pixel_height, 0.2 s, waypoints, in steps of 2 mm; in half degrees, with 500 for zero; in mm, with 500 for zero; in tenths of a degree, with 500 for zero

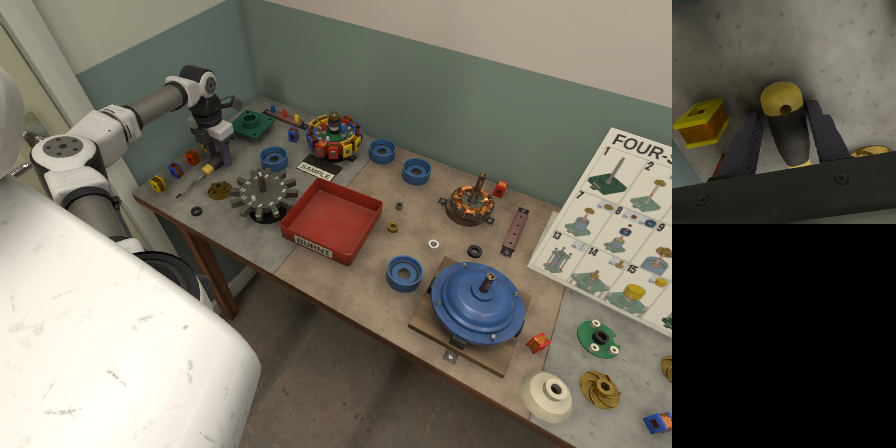R -319 685 794, -1 100 -1, 85 0 -53, 42. Base. Camera 1499, 0 77 63, 100 1 0

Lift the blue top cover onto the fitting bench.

R217150420 B500500500
